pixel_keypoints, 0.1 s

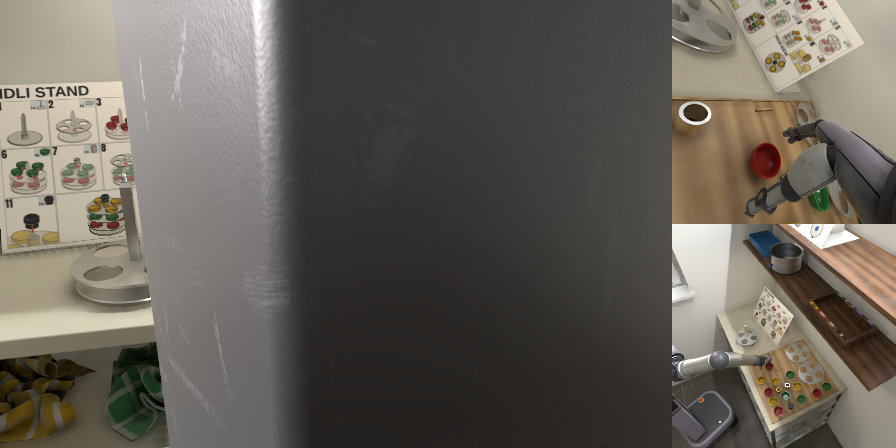R 27 -27 906, 1 94 35, -60 -28 75, 81, tips 13 -10 103, 20 89 104, 5 90 105, -8 34 55. Base. Camera 384, 0 -94 -35

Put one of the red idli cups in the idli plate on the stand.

R511375536533490543489470528t500501501i500500500m501501500r500500500 B500500500
